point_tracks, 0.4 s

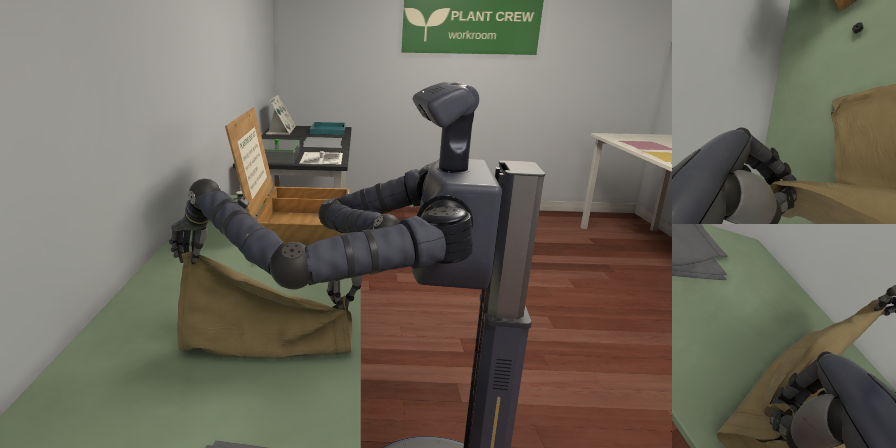R 19 203 1379, -8 95 31, -95 2 -31, 0, tips 17 42 122, 21 56 126, 5 52 125, -13 48 122, -28 49 109. L -367 89 1380, -13 96 25, 50 28 -82, 0, tips 15 -42 122, 21 -55 125, 4 -54 125, -13 -49 122, -28 -52 110. Base. Camera 1588, 2 -94 -33
0: (346.6, 258.4, 1.342)
1: (346.2, 301.5, 1.382)
2: (338.9, 302.0, 1.376)
3: (0.017, 0.042, 0.122)
4: (0.021, 0.056, 0.126)
5: (0.005, 0.052, 0.125)
6: (-0.013, 0.048, 0.122)
7: (-0.028, 0.049, 0.109)
10: (195.5, 212.6, 1.350)
11: (193.5, 258.9, 1.372)
12: (191.3, 256.4, 1.388)
13: (0.015, -0.042, 0.122)
14: (0.021, -0.055, 0.125)
15: (0.004, -0.054, 0.125)
16: (-0.013, -0.049, 0.122)
17: (-0.028, -0.052, 0.110)
base: (0.000, 0.000, 0.000)

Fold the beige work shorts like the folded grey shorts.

0: (348.3, 261.6, 1.322)
1: (347.9, 305.2, 1.362)
2: (340.6, 306.0, 1.355)
3: (0.018, 0.062, 0.113)
4: (0.020, 0.039, 0.120)
5: (0.004, 0.046, 0.122)
7: (-0.027, 0.049, 0.109)
10: (191.5, 218.7, 1.304)
11: (189.9, 266.6, 1.325)
12: (187.1, 264.0, 1.341)
13: (0.016, -0.047, 0.121)
14: (0.020, -0.048, 0.123)
15: (0.004, -0.052, 0.124)
base: (0.000, 0.000, -0.070)
